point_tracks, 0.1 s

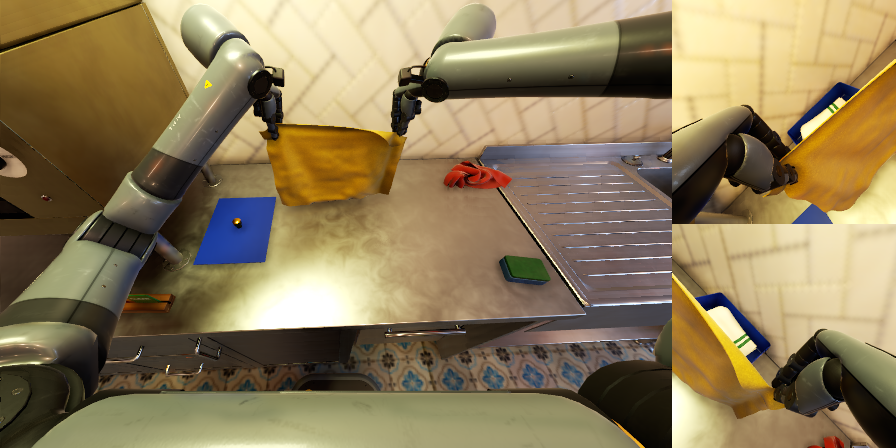R 160 -238 563, 1 63 78, -24 -75 61, 0, tips 17 44 122, 24 55 126, 6 44 121, -14 43 56. L -148 -230 551, 0 62 78, -14 78 -62, 0, tips 17 -36 125, 24 -50 125, 6 -46 124, -14 -42 56. Base. Head 0 52. Camera 1465, 0 -62 -78
0: (410.9, 73.6, 0.470)
1: (400.5, 130.4, 0.557)
2: (397.2, 126.4, 0.569)
3: (0.017, 0.044, 0.122)
4: (0.024, 0.055, 0.126)
5: (0.006, 0.044, 0.121)
6: (-0.014, 0.043, 0.056)
10: (262.3, 74.0, 0.457)
11: (273.4, 131.8, 0.545)
12: (275.9, 127.6, 0.557)
13: (0.017, -0.036, 0.125)
14: (0.024, -0.050, 0.125)
15: (0.006, -0.046, 0.124)
16: (-0.014, -0.042, 0.056)
base: (0.000, 0.000, 0.000)
head: (-0.001, 0.899)

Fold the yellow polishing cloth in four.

0: (414.7, 92.7, 0.473)
1: (404.0, 146.6, 0.559)
2: (400.5, 142.4, 0.571)
3: (0.022, 0.071, 0.109)
4: (0.022, 0.035, 0.118)
5: (0.006, 0.037, 0.116)
6: (-0.013, 0.042, 0.057)
10: (266.5, 94.0, 0.459)
11: (277.0, 148.4, 0.547)
12: (279.4, 143.8, 0.559)
13: (0.022, -0.073, 0.108)
14: (0.022, -0.033, 0.117)
15: (0.006, -0.033, 0.115)
16: (-0.013, -0.043, 0.056)
